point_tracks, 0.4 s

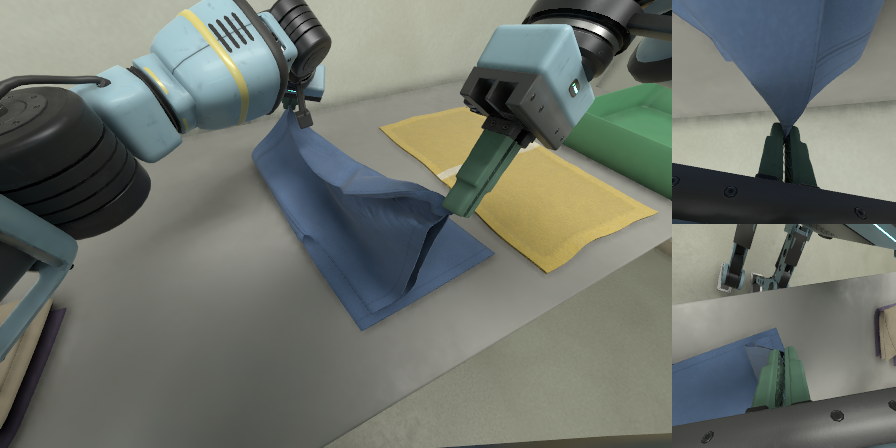R 120 -21 239, -39 84 37, -77 -8 -63, 5. L -102 -265 551, -24 -3 97, -97 -2 -24, 4. Base. Head -3 49. Camera 377, 0 -66 -75
0: (550.5, 64.0, 0.194)
1: (466.7, 202.1, 0.246)
2: (454.9, 198.6, 0.231)
10: (292.6, 71.8, 0.434)
11: (282.9, 101.1, 0.548)
12: (294.2, 102.6, 0.554)
base: (0.000, 0.000, 0.000)
head: (-0.051, 0.852)

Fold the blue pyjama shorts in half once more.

0: (566.2, 114.5, 0.238)
1: (480.3, 218.5, 0.283)
2: (473.3, 213.3, 0.264)
10: (299.9, 80.6, 0.447)
11: (288.4, 105.6, 0.560)
12: (299.9, 107.9, 0.567)
head: (-0.049, 0.852)
